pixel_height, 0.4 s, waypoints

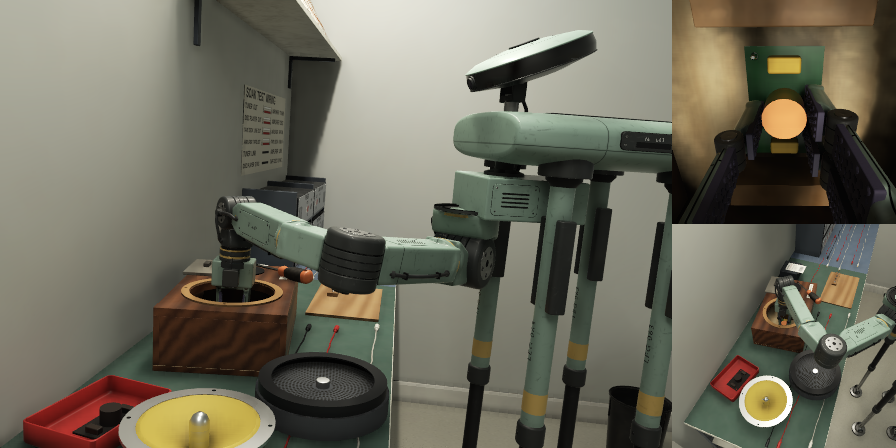R -195 413 1154, -1 100 1, 100 1 0, 30. Base. Camera 462, 1 15 99, 100 -7 0

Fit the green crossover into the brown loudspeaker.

R230324053500500499491 B500500500
